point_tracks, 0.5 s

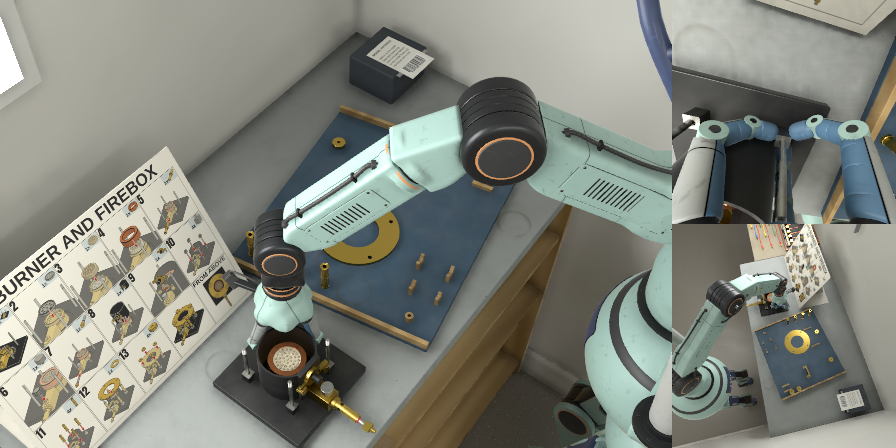R -81 186 1403, -1 63 77, 81 -45 38, 13, tips 0 -16 132, 14 7 132, -12 6 132. Base. Camera 1229, 0 -62 -78
0: (282.1, 296.0, 1.310)
1: (276.2, 343.2, 1.396)
2: (293.2, 332.8, 1.409)
3: (0.000, -0.016, 0.132)
4: (0.014, 0.007, 0.132)
5: (-0.012, 0.006, 0.132)
base: (0.000, 0.000, 0.000)

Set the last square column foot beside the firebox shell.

0: (282.1, 296.0, 1.310)
1: (274.4, 344.2, 1.395)
2: (294.8, 331.8, 1.411)
3: (0.000, -0.019, 0.132)
4: (0.017, 0.008, 0.132)
5: (-0.015, 0.008, 0.132)
